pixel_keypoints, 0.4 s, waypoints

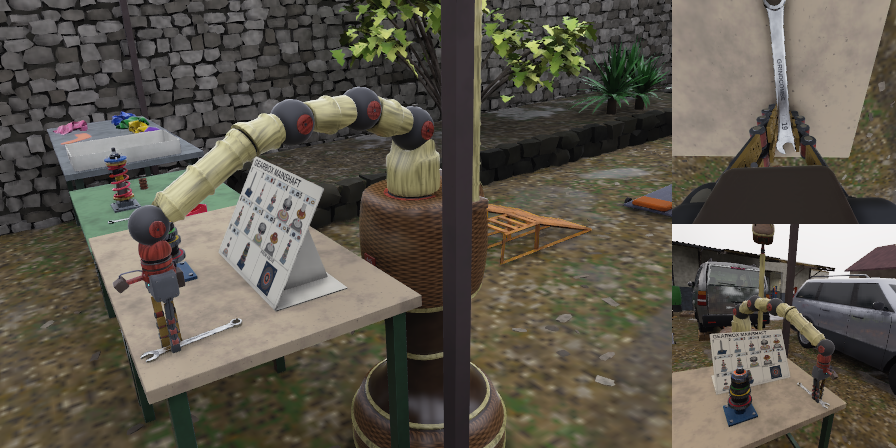R -364 261 1242, 7 93 35, 53 26 -81, 19. Base. Camera 670, -7 -93 -35

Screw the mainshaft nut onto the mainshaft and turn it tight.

R328601500334664507342681493 B500500500
